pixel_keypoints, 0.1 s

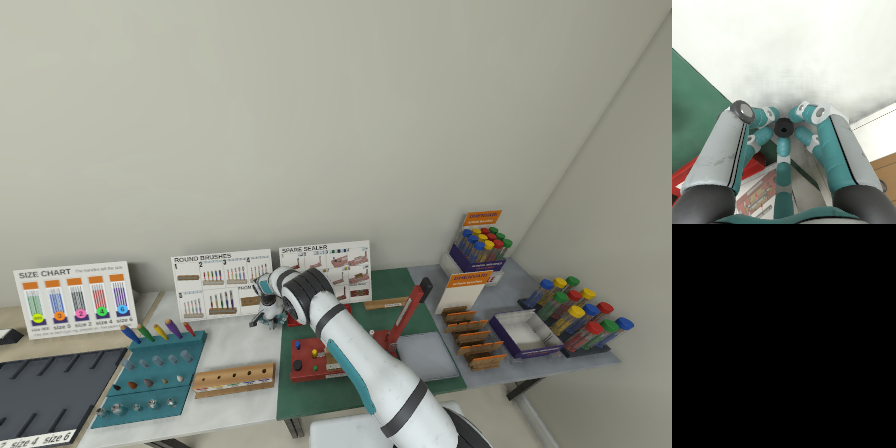R -273 430 1001, -1 80 60, -12 -60 80, 29, tips 0 -23 147, 22 -7 147, 13 18 147, -14 18 147, -22 -7 146. Base. Camera 957, 0 -80 -60

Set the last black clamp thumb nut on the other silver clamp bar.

R434618500438648505439636495t500505500i495501500m497496500r503496500l504502500 B500500500
